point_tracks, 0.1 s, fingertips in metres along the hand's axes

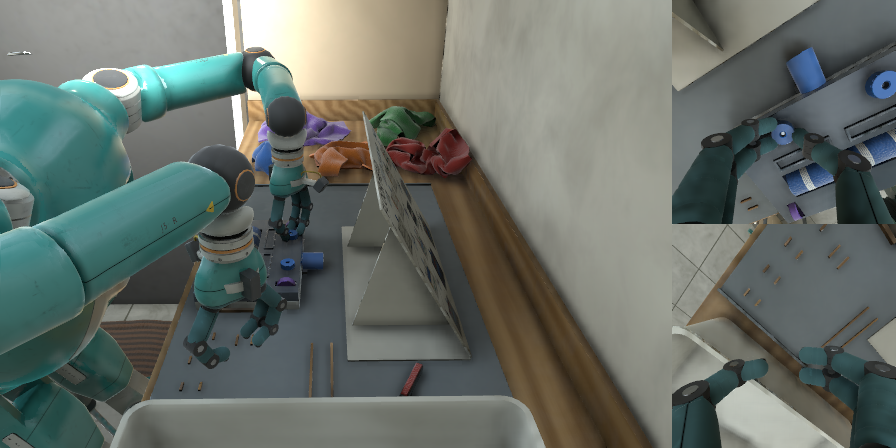R -122 158 688, 0 87 49, 67 -36 65, 29, tips 0 -24 130, 12 22 130, -12 22 131. L -91 13 1093, -1 88 48, -51 41 -76, 15, tips 0 17 145, 12 -15 146, -12 -14 146. Base. Camera 606, 0 -87 -49
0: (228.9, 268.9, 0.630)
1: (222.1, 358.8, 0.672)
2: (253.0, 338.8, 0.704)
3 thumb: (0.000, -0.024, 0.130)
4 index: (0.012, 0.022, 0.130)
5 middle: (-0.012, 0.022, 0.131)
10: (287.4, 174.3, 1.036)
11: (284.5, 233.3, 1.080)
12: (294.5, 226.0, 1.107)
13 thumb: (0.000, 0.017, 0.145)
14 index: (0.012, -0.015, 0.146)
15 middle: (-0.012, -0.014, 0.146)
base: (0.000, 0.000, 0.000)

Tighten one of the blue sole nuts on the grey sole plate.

0: (228.9, 269.1, 0.630)
1: (222.0, 359.0, 0.672)
2: (252.9, 339.0, 0.704)
4 index: (0.012, 0.023, 0.130)
5 middle: (-0.012, 0.023, 0.130)
10: (287.4, 174.0, 1.037)
11: (285.0, 230.7, 1.089)
12: (294.1, 228.3, 1.098)
13 thumb: (0.000, 0.006, 0.141)
14 index: (0.012, -0.007, 0.143)
15 middle: (-0.012, -0.005, 0.143)
